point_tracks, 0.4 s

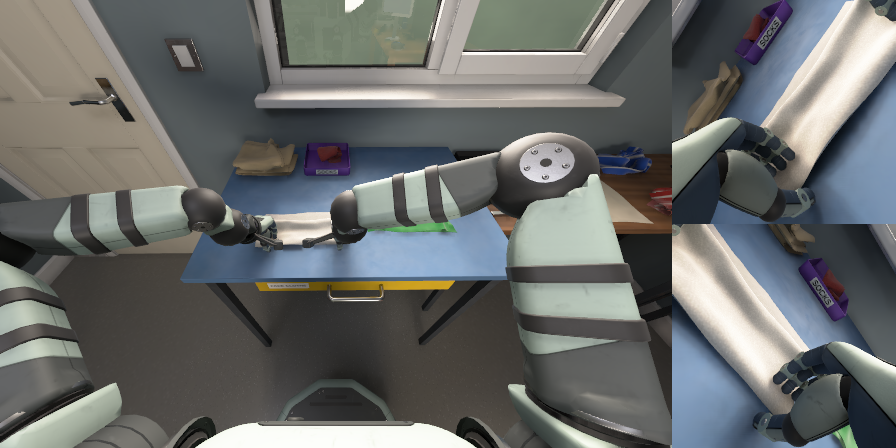R 8 44 619, 1 65 76, -6 -76 65, 32, tips 13 17 104, 18 61 105, 3 61 105, -11 62 103. L -180 49 615, 1 66 75, -7 75 -65, 31, tips 13 -17 105, 18 -61 105, 3 -61 105, -11 -62 102. Base. Head 0 49. Camera 1328, 0 -66 -75
0: (338.0, 208.6, 0.528)
1: (338.5, 246.8, 0.602)
2: (337.3, 231.8, 0.636)
3: (0.013, 0.017, 0.104)
4: (0.018, 0.061, 0.105)
5: (0.003, 0.061, 0.105)
6: (-0.011, 0.062, 0.103)
10: (257.9, 210.3, 0.524)
11: (267.1, 248.6, 0.598)
12: (272.0, 233.5, 0.632)
13: (0.013, -0.017, 0.105)
14: (0.018, -0.061, 0.105)
15: (0.003, -0.061, 0.105)
16: (-0.011, -0.062, 0.102)
base: (0.000, 0.000, 0.000)
head: (0.001, 0.849)

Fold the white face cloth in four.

0: (338.0, 209.3, 0.531)
1: (338.5, 246.0, 0.607)
2: (337.5, 233.9, 0.635)
3: (0.013, 0.022, 0.104)
4: (0.018, 0.056, 0.105)
5: (0.003, 0.057, 0.105)
6: (-0.011, 0.056, 0.102)
10: (258.3, 211.1, 0.527)
11: (267.8, 247.8, 0.603)
12: (271.7, 235.8, 0.631)
13: (0.013, -0.023, 0.105)
14: (0.018, -0.058, 0.105)
15: (0.003, -0.056, 0.105)
16: (-0.010, -0.057, 0.102)
